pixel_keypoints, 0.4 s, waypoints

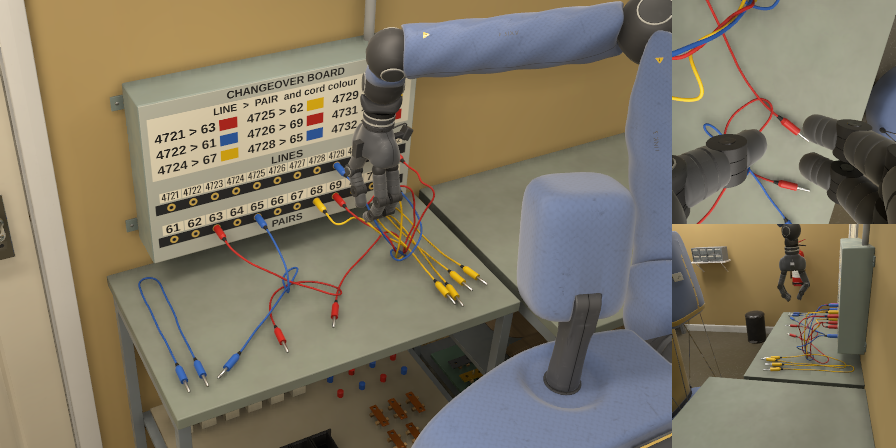R 63 -38 1848, -8 82 57, 55 52 -66, 24, tips 0 -24 177, 15 23 178, -15 22 178. Base. Camera 1312, 3 -80 -60

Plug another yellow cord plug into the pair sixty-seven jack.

R578392506563467500582474510t500500500i500499500m500500500 B500500500
